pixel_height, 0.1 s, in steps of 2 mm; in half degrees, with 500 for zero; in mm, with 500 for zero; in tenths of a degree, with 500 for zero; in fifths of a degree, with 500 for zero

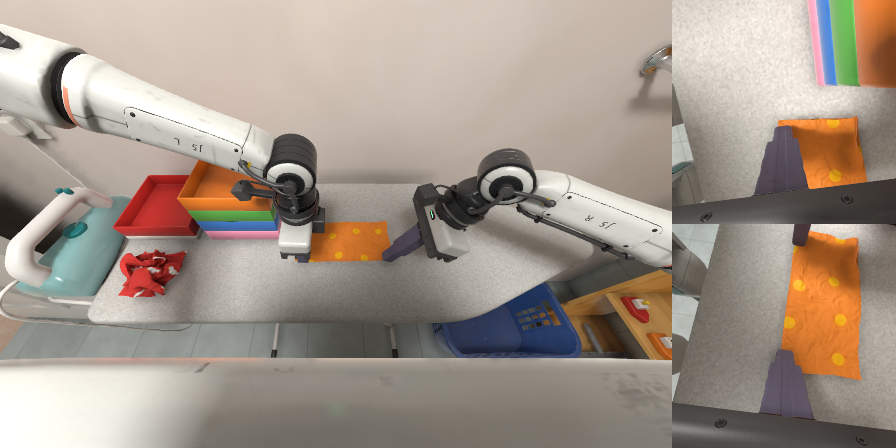R 119 447 229, -43 90 0, 0 0 100, 0. L -73 450 228, -7 100 0, 0 0 100, 0. Base. Head 0 55. Camera 1344, 0 82 58, 100 0 0

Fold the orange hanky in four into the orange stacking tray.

R388255447500500500501 L302256444500500500500 B500500500 E500500
